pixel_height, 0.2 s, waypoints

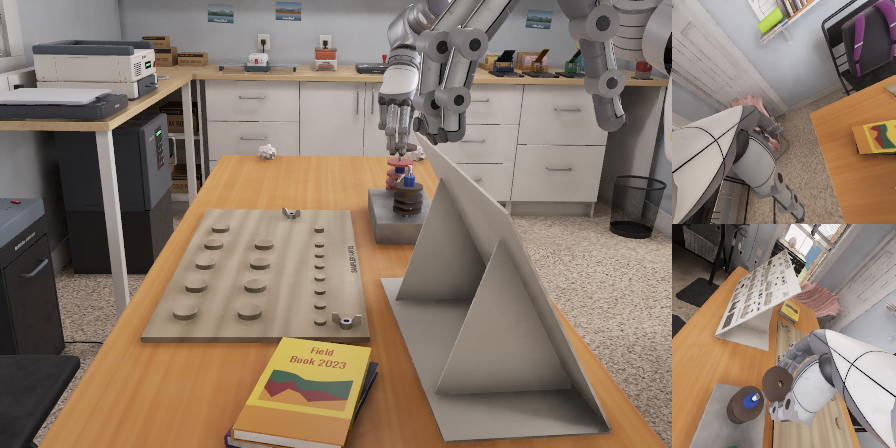R 130 258 1171, 0 100 0, -32 0 -95, 50, tips 13 17 134, 25 83 135, 7 82 135, -11 47 60. L 119 65 392, 0 100 0, 96 0 28, 104, tips 9 10 133, 25 -112 135, 6 -113 135, -11 -113 131. Base. Camera 453, 1 34 94, 100 -2 0

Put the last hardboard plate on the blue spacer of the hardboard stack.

R404146188500500500485t500516498i499492499m500493499r500500500 L522111388 B500500500
